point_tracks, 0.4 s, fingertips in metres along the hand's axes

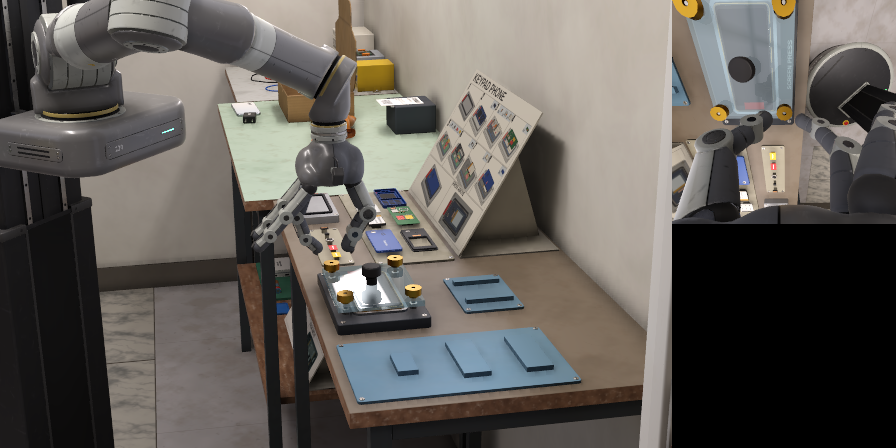R -7 28 1883, 2 95 31, -99 5 -9, 30, tips 0 -28 176, 30 122 159, 0 26 178, -30 122 159. Camera 1523, -2 -95 -32
0: (329.0, 170.7, 1.845)
1: (345.7, 238.7, 1.885)
2: (316.0, 240.4, 1.881)
3 thumb: (0.000, -0.028, 0.176)
4 index: (0.030, 0.122, 0.159)
5 middle: (0.000, 0.026, 0.178)
6 ring: (-0.030, 0.122, 0.159)

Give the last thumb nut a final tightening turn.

0: (328.6, 188.2, 1.859)
1: (345.2, 255.3, 1.899)
2: (315.8, 256.6, 1.896)
3 thumb: (0.000, -0.027, 0.175)
4 index: (0.030, 0.125, 0.156)
6 ring: (-0.030, 0.125, 0.157)
